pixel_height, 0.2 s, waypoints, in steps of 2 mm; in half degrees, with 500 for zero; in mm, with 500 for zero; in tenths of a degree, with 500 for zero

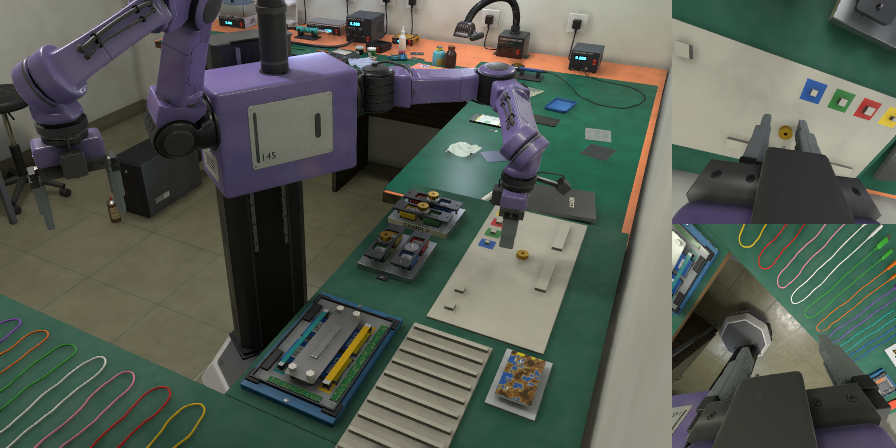R -394 473 804, 0 100 0, -88 0 -47, 94. L 361 704 1073, -1 100 0, 36 0 93, 36. Base. Camera 1563, 0 53 85, 100 1 0

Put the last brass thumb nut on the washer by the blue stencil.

R084210545 L523240424500473499500 B500500500
